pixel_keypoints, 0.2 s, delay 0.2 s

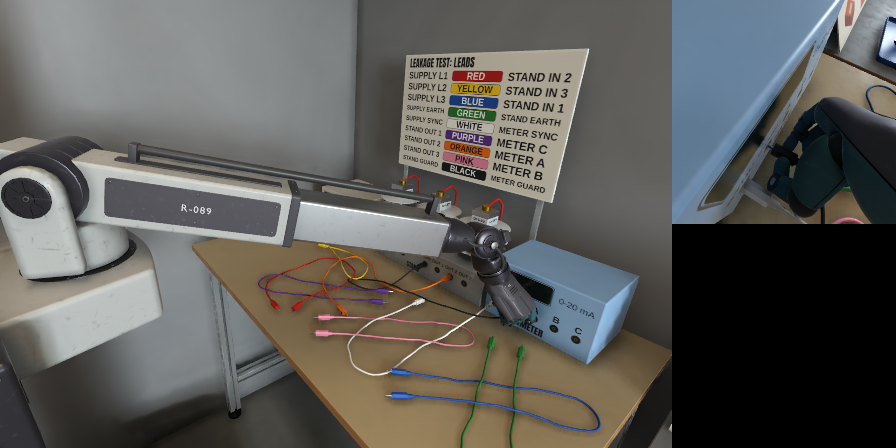R 400 212 863, 10 64 76, 65 54 -54, 0, tips 18 36 104, 19 58 103, 7 32 70, -8 29 64, -17 31 56. Base. Camera 557, 1 -92 -38

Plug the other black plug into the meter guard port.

R685595504667629504675638504t504522486i504483487m500500499r499499498l501500501 B500500500
